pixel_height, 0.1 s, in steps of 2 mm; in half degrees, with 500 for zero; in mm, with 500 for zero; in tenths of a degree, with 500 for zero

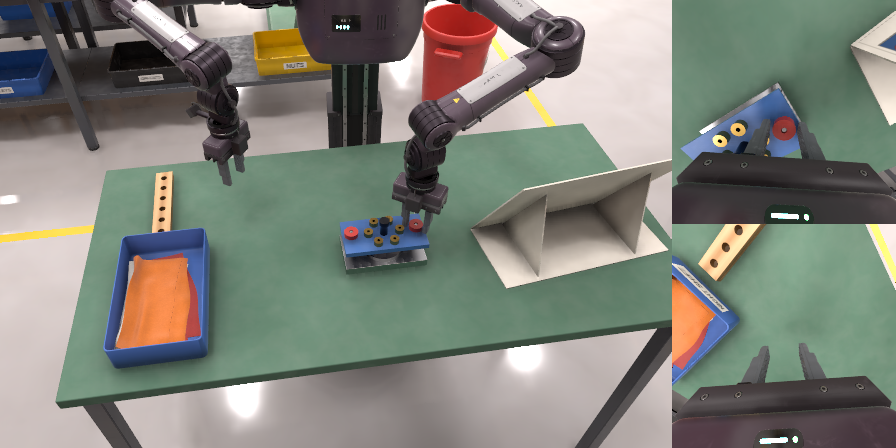R -250 852 1000, 1 100 0, 46 -1 89, 42. L 169 923 901, 0 100 1, 88 0 -47, 39. Base. Camera 1872, -1 72 70, 100 1 0

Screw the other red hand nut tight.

R233172510500500500500 L415223474500500500461 B500500500
